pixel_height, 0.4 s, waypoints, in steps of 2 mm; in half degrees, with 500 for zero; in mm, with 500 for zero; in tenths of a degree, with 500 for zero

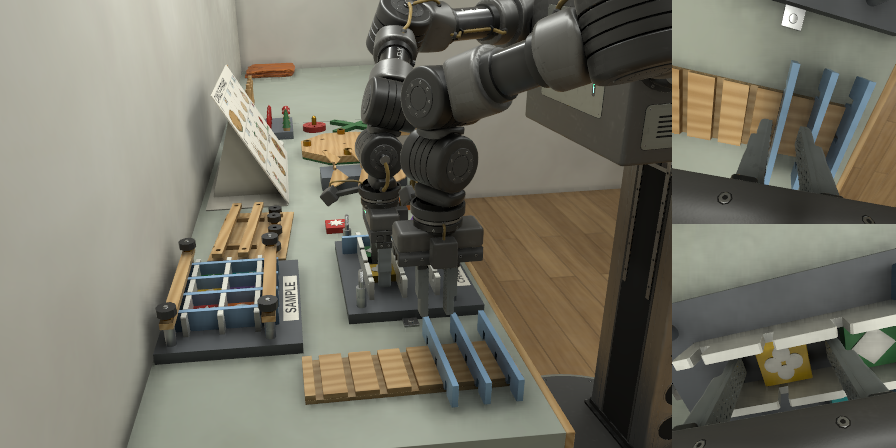R 58 510 1007, 0 100 0, -8 0 100, 77. L 119 453 778, 0 100 0, 100 0 10, 24. Base. Camera 1304, -1 39 92, 100 4 0

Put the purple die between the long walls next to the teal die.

R380259405500501500499 L435304425500499500500 B500500500
